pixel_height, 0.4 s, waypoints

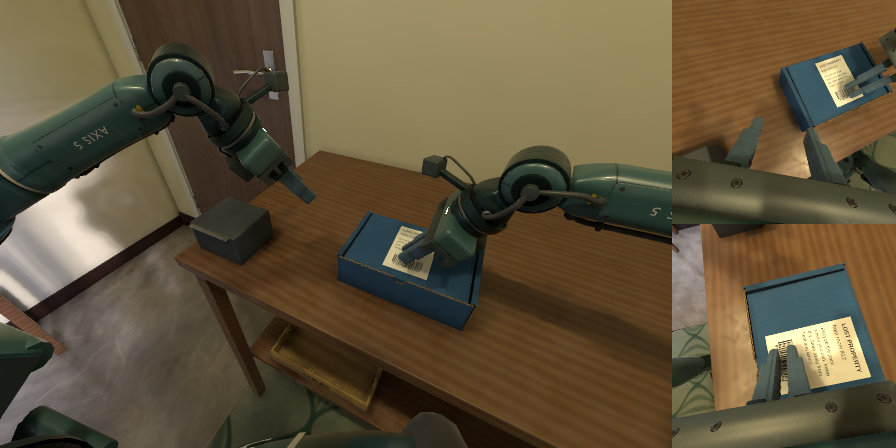R 123 325 325, -47 84 28, 47 -4 88, 9. L -60 234 387, 52 81 27, 47 -1 -88, 50. Base. Head 18 39. Camera 420, 0 63 78, 100 0 0

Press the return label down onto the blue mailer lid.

R420239128500524501514 L299186186500500500500 B500500500
